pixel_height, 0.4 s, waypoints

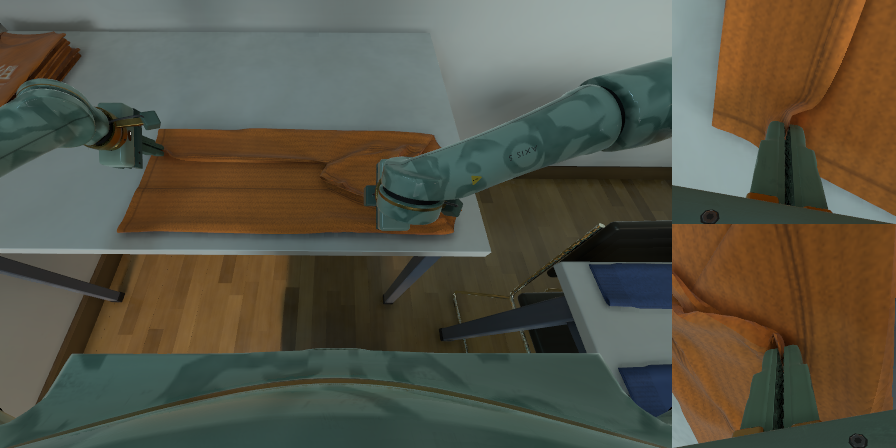R 92 443 281, 0 87 48, 0 48 -87, 3. L -404 446 415, 0 87 49, 0 49 -87, 2. Base. Head 0 63. Camera 472, 0 89 45, 100 0 0

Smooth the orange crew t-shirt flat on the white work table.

R379201029498500500501 L155149025500500500499 B500500500
